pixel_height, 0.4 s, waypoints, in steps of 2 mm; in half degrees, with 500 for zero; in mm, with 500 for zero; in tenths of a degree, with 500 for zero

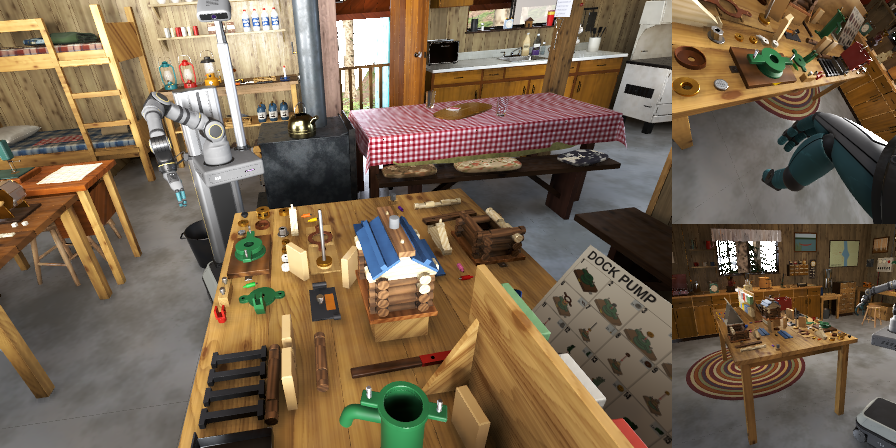R -625 585 1276, -10 98 18, 48 21 -85, 38, tips 12 14 104, 17 65 105, 3 64 105. Base. Camera 1545, -3 49 87, 100 6 0

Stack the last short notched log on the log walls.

R181200480500500500501t500500500i500500500m500500500 B511408640
